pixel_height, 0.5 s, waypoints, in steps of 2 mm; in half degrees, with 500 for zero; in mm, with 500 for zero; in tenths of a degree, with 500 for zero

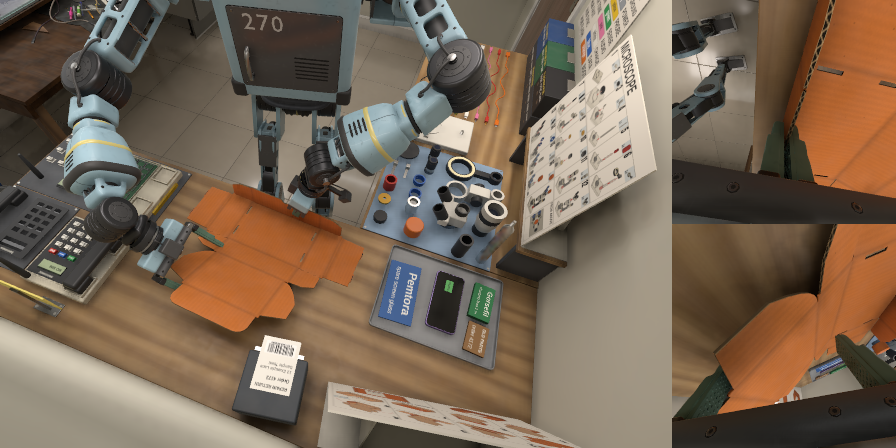R -248 744 341, 67 74 -10, 38 -22 90, 110. L -49 769 520, -27 96 8, -39 -4 -92, 3. Base. Camera 1612, 6 85 53, 100 -7 0

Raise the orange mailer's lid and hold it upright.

R209230471477502498500 L297209422500500500503
